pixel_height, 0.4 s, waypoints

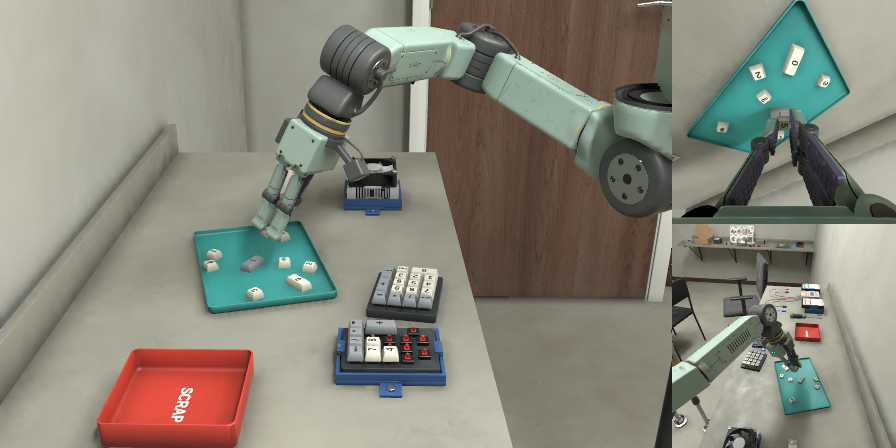R -88 420 1002, -45 89 0, -46 -23 -86, 14. Base. Camera 498, 0 39 92, 100 1 0

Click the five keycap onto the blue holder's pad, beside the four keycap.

R320249078464541502496 B500500500
